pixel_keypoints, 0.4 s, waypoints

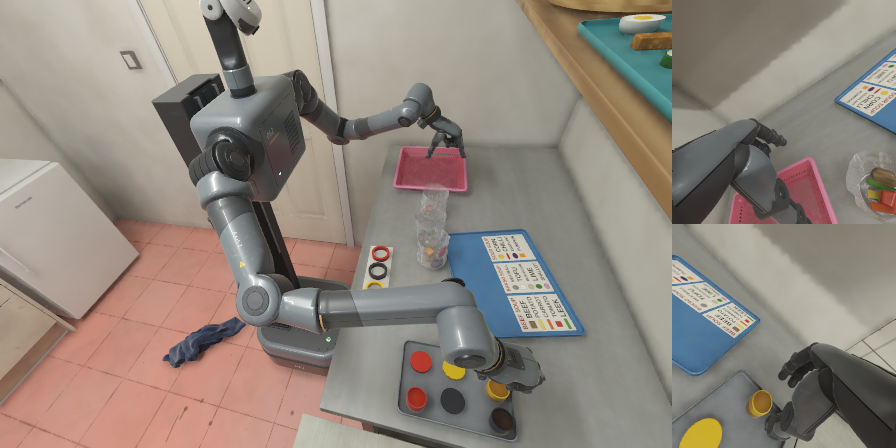R 324 295 594, 12 71 69, 99 -5 -13, 50, tips 17 14 124, 27 80 125, 6 80 125, -13 40 66. L 380 -242 1042, 13 72 69, -99 4 14, 69, tips 17 13 122, 29 -101 125, 6 -44 75, -13 -40 66. Base. Camera 780, -13 -71 -69

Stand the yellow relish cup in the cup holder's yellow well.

R690702523652737520692737519t500499500i500502500m500502500r500500501 L613343504594393505624391503t500500500i500496499m500500500r500500500 B500500500
